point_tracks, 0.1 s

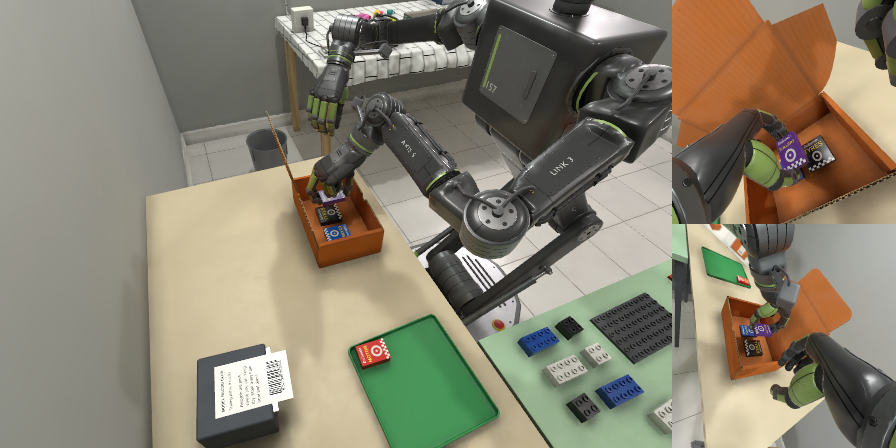R -7 -241 862, -6 78 63, -36 57 -74, 30, tips 15 24 125, 21 69 125, 4 69 126, -12 70 122, -27 72 109. L -10 -68 802, 0 69 72, 95 -22 21, 51, tips 15 -12 124, 23 -78 125, 7 -78 125, -10 -43 56, -22 -42 51. Base. Camera 1415, 1 -69 -73
0: (334.8, 75.7, 0.786)
1: (335.8, 122.4, 0.880)
2: (328.2, 129.8, 0.843)
3: (0.015, 0.024, 0.125)
4: (0.021, 0.069, 0.125)
5: (0.004, 0.069, 0.126)
6: (-0.012, 0.070, 0.122)
7: (-0.027, 0.072, 0.109)
10: (330.3, 150.1, 0.715)
11: (345.1, 190.7, 0.810)
12: (315.9, 196.9, 0.795)
13: (0.015, -0.012, 0.124)
14: (0.023, -0.078, 0.125)
15: (0.007, -0.078, 0.125)
16: (-0.010, -0.043, 0.056)
17: (-0.022, -0.042, 0.051)
base: (0.000, 0.000, 0.000)

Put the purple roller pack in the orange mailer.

0: (334.8, 75.7, 0.786)
1: (335.8, 122.5, 0.880)
2: (328.3, 129.8, 0.843)
10: (328.2, 163.2, 0.759)
11: (339.5, 200.9, 0.852)
12: (317.7, 205.7, 0.840)
13: (0.016, -0.027, 0.123)
14: (0.023, -0.071, 0.124)
15: (0.007, -0.070, 0.124)
16: (-0.010, -0.042, 0.056)
17: (-0.021, -0.041, 0.052)
